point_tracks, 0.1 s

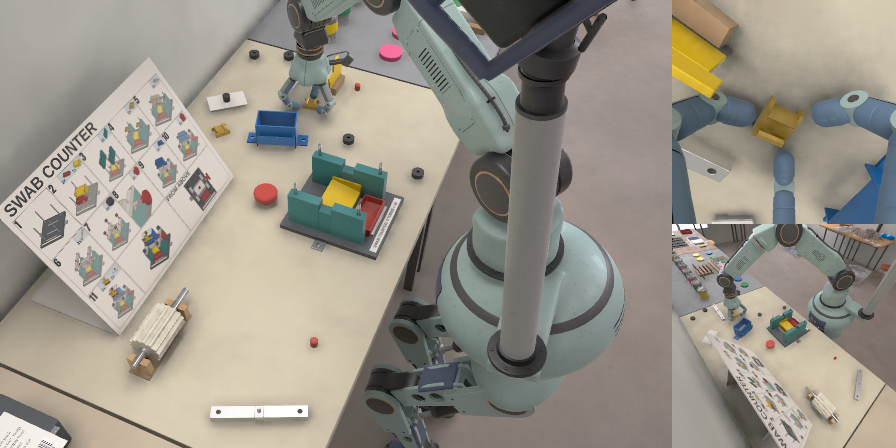R -61 -278 1542, -2 64 77, -24 74 -63, 47, tips 0 -32 132, 27 16 132, -27 16 133. Base. Camera 1013, 2 -64 -77
0: (309.0, 63.0, 1.450)
1: (313.0, 96.4, 1.563)
2: (305.5, 114.2, 1.521)
3: (0.000, -0.032, 0.132)
4: (0.027, 0.016, 0.132)
5: (-0.027, 0.016, 0.133)
base: (0.000, 0.000, 0.000)

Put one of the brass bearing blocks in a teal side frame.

0: (309.0, 65.0, 1.453)
1: (313.0, 98.0, 1.567)
2: (305.5, 115.9, 1.525)
3: (0.000, -0.032, 0.133)
4: (0.027, 0.016, 0.133)
5: (-0.028, 0.016, 0.133)
